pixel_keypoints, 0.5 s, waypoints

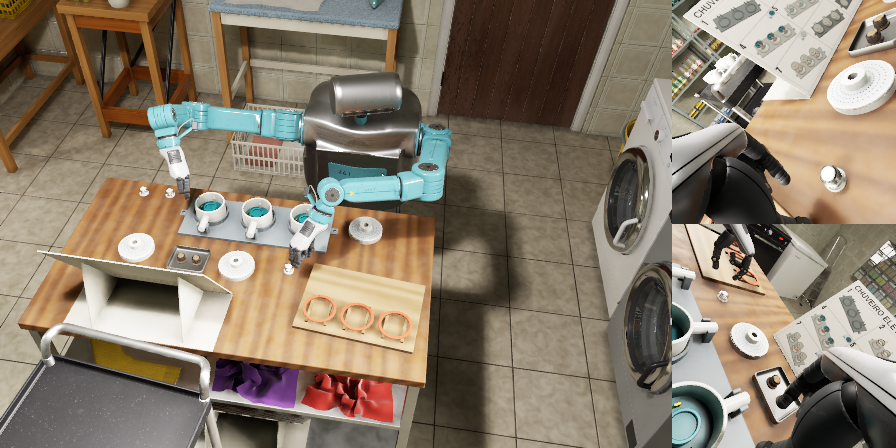R -445 -99 1856, -1 69 72, 32 68 -65, 24, tips 15 20 124, 15 74 125, 6 43 74. L -95 100 1789, -2 70 72, 62 -56 56, 23, tips 15 -20 124, 15 -74 126, 7 -44 75. Base. Camera 1418, 2 -70 -72

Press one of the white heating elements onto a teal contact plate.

R329399499335438499337453498t500500500i500500500m500500499 L450510510458545511446561508t500500500i500500500m500500500 B500500500
